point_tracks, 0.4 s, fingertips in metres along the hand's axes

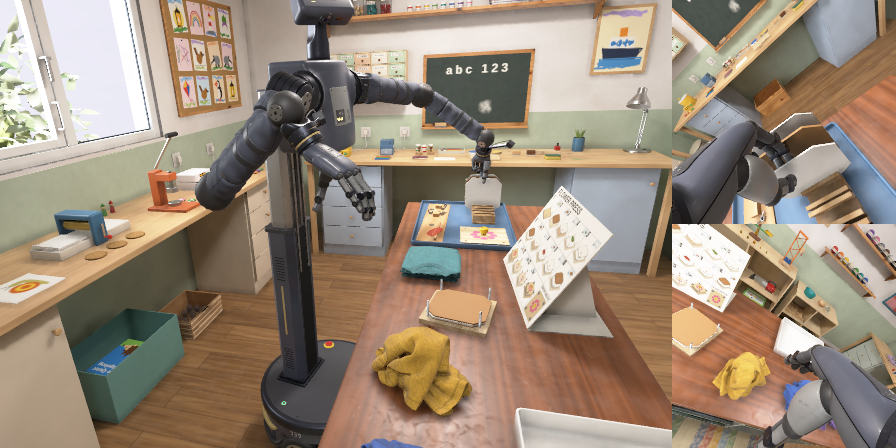R 14 -30 846, 5 94 34, 90 10 -42, 96, tips 15 -12 123, 21 106 124, 4 106 125, -13 107 122, -28 104 102. L 652 -196 1857, 5 94 34, -26 34 -91, 13, tips 15 -33 124, 24 -61 125, 6 -60 125, -10 -40 66, -22 -39 60. Base. Camera 629, -5 -94 -34
0: (339.1, 148.4, 0.806)
1: (316.3, 205.7, 0.870)
2: (368.8, 210.8, 0.822)
3 thumb: (0.015, -0.012, 0.123)
4 index: (0.021, 0.106, 0.124)
5 middle: (0.004, 0.106, 0.125)
6 ring: (-0.013, 0.107, 0.122)
7 little: (-0.028, 0.104, 0.102)
10: (484.9, 151.4, 1.817)
11: (483.1, 179.4, 1.842)
12: (482.6, 177.6, 1.872)
13 thumb: (0.015, -0.033, 0.124)
14 index: (0.024, -0.061, 0.125)
15 middle: (0.006, -0.060, 0.125)
16 ring: (-0.010, -0.040, 0.066)
17 little: (-0.022, -0.039, 0.060)
base: (0.000, 0.000, 0.000)

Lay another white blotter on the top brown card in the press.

0: (339.5, 148.2, 0.806)
1: (316.5, 205.4, 0.871)
2: (369.1, 210.5, 0.823)
10: (484.9, 151.5, 1.818)
11: (483.0, 179.3, 1.848)
12: (482.7, 178.0, 1.869)
13 thumb: (0.015, -0.038, 0.124)
14 index: (0.024, -0.056, 0.125)
15 middle: (0.006, -0.054, 0.125)
17 little: (-0.021, -0.039, 0.060)
